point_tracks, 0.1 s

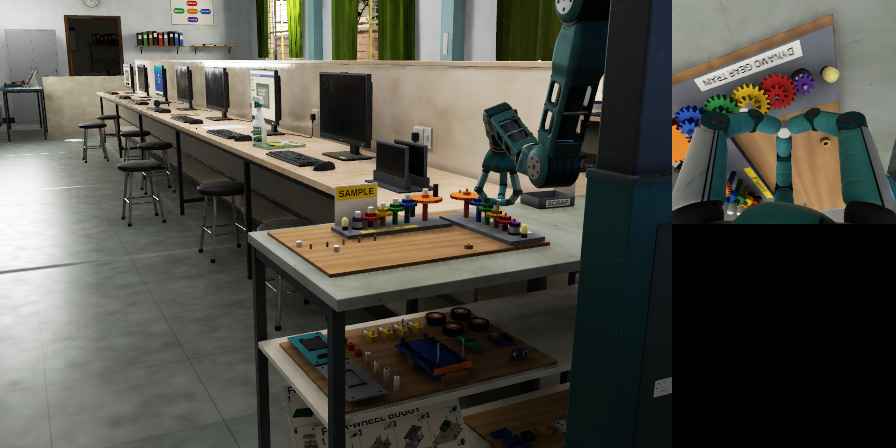R 424 -48 1770, 0 97 23, -39 21 -90, 10, tips 0 -13 135, 11 7 135, -11 7 135. Base. Camera 1241, 0 -97 -24
0: (500.5, 158.9, 1.742)
1: (498.8, 203.6, 1.784)
2: (496.8, 205.8, 1.757)
3: (0.000, -0.013, 0.135)
4: (0.011, 0.007, 0.135)
5: (-0.011, 0.007, 0.135)
base: (0.000, 0.000, 0.000)

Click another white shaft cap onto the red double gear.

0: (507.1, 162.6, 1.755)
1: (505.3, 207.1, 1.793)
2: (503.6, 208.7, 1.776)
3: (0.000, -0.004, 0.129)
4: (-0.001, -0.001, 0.125)
5: (0.001, -0.001, 0.126)
